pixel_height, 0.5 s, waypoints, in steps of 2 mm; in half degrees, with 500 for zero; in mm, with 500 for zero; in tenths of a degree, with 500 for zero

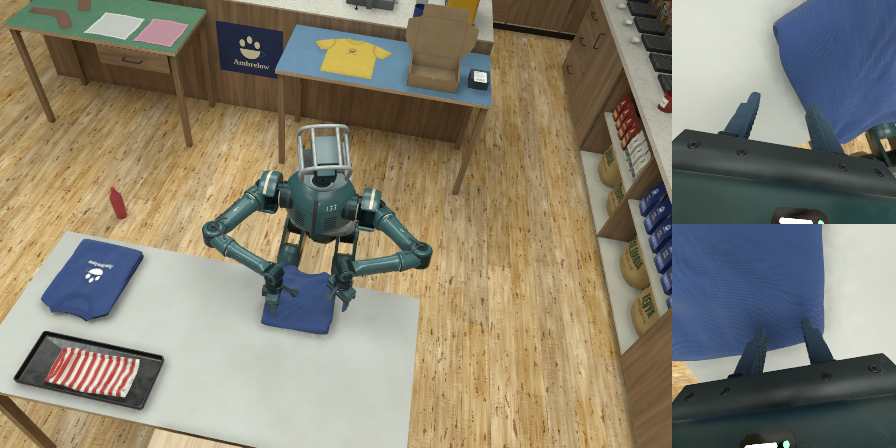R -113 1755 1100, 0 100 -2, -11 -2 -99, 42. L 133 1702 1092, -4 100 -2, -68 -1 73, 58. Base. Camera 2618, 5 75 66, 100 -7 0

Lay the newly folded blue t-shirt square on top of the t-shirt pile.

R270301441491491491506 L338303458492519514504
